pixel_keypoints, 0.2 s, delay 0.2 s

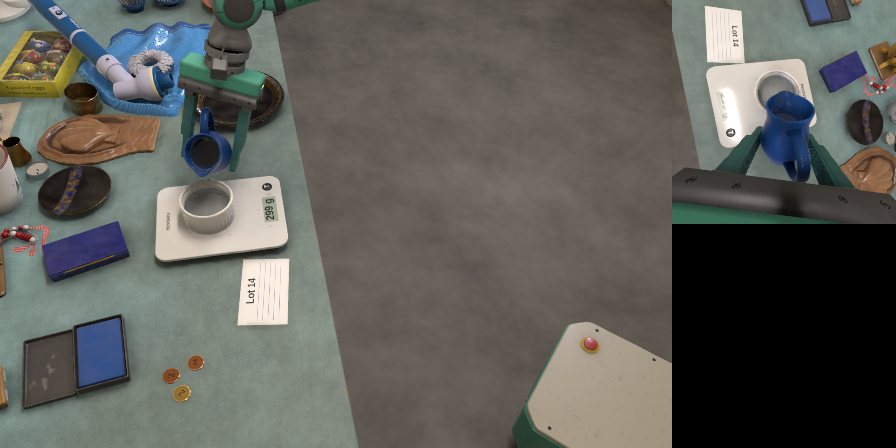R -218 -118 1043, -25 79 55, -96 -28 -3, 74. Camera 1547, 1 -66 -75

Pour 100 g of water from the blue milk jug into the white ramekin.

R384305498397409498352388498
